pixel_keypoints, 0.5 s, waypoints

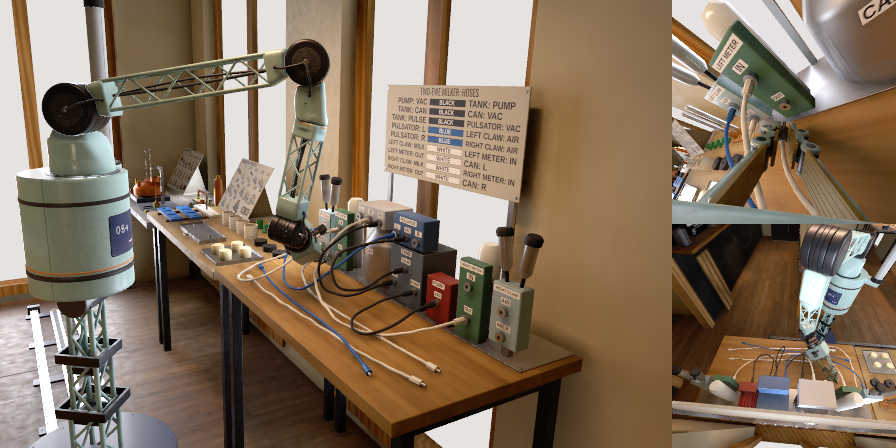R -48 110 1943, 28 27 92, 34 87 -36, 14. Base. Camera 639, 2 -97 -24

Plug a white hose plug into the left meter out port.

R473534502485540500487548503 B500500500
